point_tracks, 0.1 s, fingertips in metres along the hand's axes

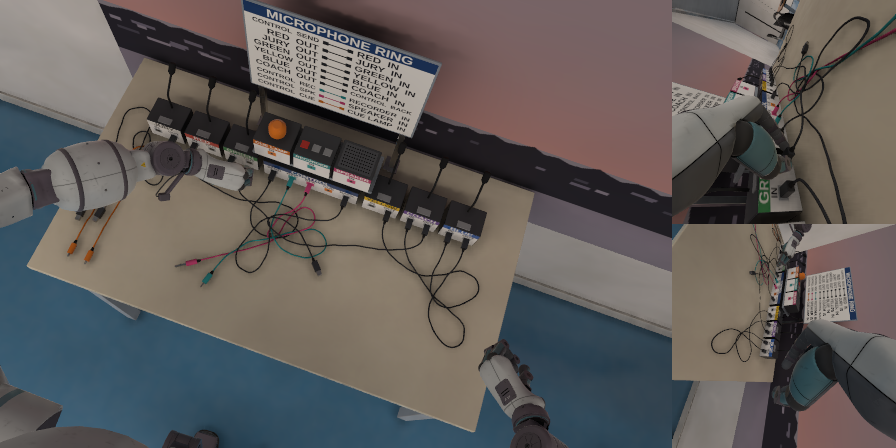R 369 283 1207, 48 -19 85, -65 -73 21, 21, tips 21 29 153, 22 86 155, 9 54 93. L -249 -134 1549, 23 -15 96, -94 -29 18, 3, tips 19 -40 153, 25 -72 155, 9 -56 78. Base. Camera 1477, 7 -34 -94
0: (498.1, 383.3, 1.104)
1: (519.3, 366.5, 1.203)
2: (505.2, 351.2, 1.211)
3 thumb: (0.021, 0.029, 0.153)
4 index: (0.022, 0.086, 0.155)
5 middle: (0.009, 0.054, 0.093)
10: (222.9, 176.4, 1.434)
11: (237.8, 171.8, 1.551)
12: (245.7, 174.1, 1.547)
13 thumb: (0.019, -0.040, 0.153)
14 index: (0.025, -0.072, 0.155)
15 middle: (0.009, -0.056, 0.078)
base: (0.000, 0.000, 0.000)

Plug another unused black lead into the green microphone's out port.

0: (498.1, 383.3, 1.104)
1: (519.4, 366.6, 1.203)
2: (505.1, 351.2, 1.211)
3 thumb: (0.022, 0.029, 0.153)
10: (225.3, 175.2, 1.434)
11: (239.1, 170.7, 1.552)
12: (245.9, 172.9, 1.549)
13 thumb: (0.021, -0.050, 0.151)
14 index: (0.026, -0.063, 0.152)
